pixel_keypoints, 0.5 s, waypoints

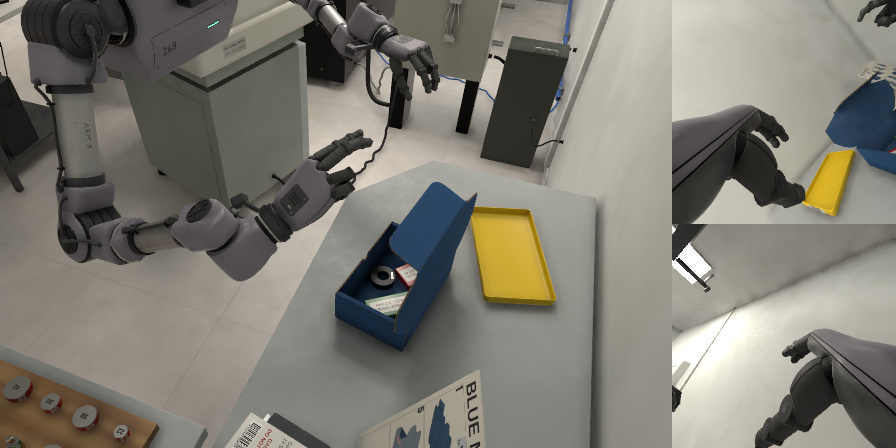R 20 -94 829, 75 -32 57, 31 -60 -74, 96, tips 15 -12 123, 26 105 124, 5 106 125, -11 41 65, -27 37 59. L 188 -303 1165, 39 90 20, -48 2 88, 64, tips 15 -7 124, 24 -86 125, 5 -86 125, -11 -40 66, -27 -37 60. Base. Camera 1695, 1 -70 -71

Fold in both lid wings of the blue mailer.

R450491488502509484533445484t500500501i500500500m500501500r500500500l500500499 L581238515588319523620299512t500512500i501489500m500487500r500500500l500500500
